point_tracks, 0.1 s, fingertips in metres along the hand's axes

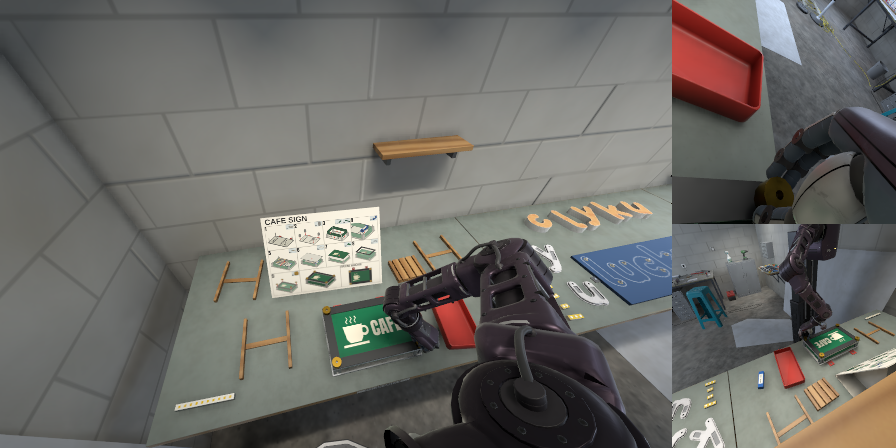R 247 342 685, 0 74 67, 93 25 -28, 19, tips 14 24 104, 20 54 105, 6 56 105, -8 34 48, -18 34 44. Base. Head -28 42. Camera 1608, 0 -74 -67
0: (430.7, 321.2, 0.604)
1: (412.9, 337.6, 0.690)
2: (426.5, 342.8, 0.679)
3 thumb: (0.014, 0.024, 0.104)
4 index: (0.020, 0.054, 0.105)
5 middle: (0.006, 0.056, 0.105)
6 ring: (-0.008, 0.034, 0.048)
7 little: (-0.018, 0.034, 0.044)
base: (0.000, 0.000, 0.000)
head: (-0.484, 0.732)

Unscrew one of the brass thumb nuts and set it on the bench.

0: (430.8, 321.6, 0.603)
1: (415.6, 341.0, 0.682)
2: (423.7, 340.0, 0.684)
3 thumb: (0.012, 0.037, 0.100)
4 index: (0.019, 0.048, 0.103)
5 middle: (0.005, 0.049, 0.103)
6 ring: (-0.008, 0.035, 0.047)
7 little: (-0.018, 0.035, 0.043)
